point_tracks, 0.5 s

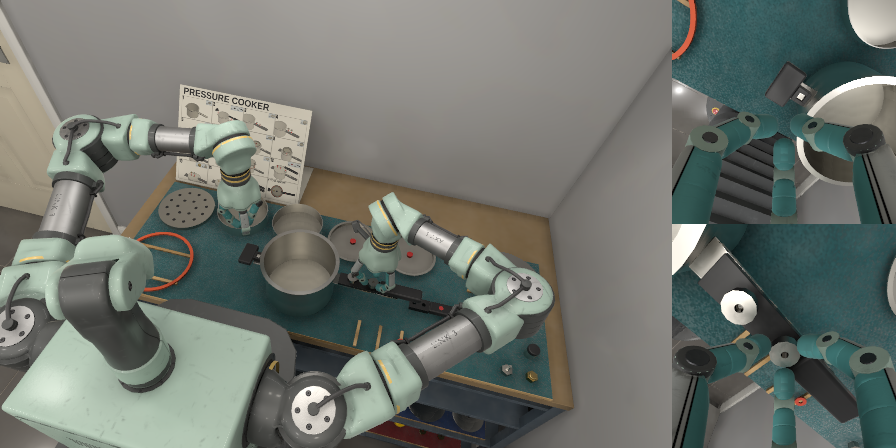R 92 136 1000, -7 64 76, 99 -4 13, 25, tips 0 -20 147, 18 10 147, -18 11 147. L -216 0 963, -7 65 76, 66 -54 52, 13, tips 0 15 147, 12 -7 146, -12 -7 146. Base. Camera 976, 7 -64 -76
0: (380.4, 249.6, 0.908)
1: (363.6, 279.3, 0.997)
2: (381.8, 278.2, 1.003)
3: (0.000, -0.020, 0.147)
4: (0.018, 0.010, 0.147)
5: (-0.018, 0.011, 0.147)
10: (237.1, 186.5, 0.871)
11: (247.9, 219.3, 0.971)
12: (237.2, 226.9, 0.954)
13: (0.000, 0.015, 0.147)
14: (0.012, -0.007, 0.146)
15: (-0.012, -0.007, 0.146)
base: (0.000, 0.000, 0.000)

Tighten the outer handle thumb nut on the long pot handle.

0: (380.3, 249.8, 0.909)
1: (365.5, 279.7, 0.998)
2: (379.8, 278.1, 1.003)
3: (0.000, -0.015, 0.146)
4: (0.013, 0.007, 0.145)
5: (-0.013, 0.008, 0.145)
10: (237.0, 186.5, 0.872)
11: (247.9, 219.3, 0.971)
12: (237.1, 226.9, 0.954)
13: (0.000, 0.014, 0.147)
14: (0.012, -0.008, 0.147)
15: (-0.013, -0.007, 0.147)
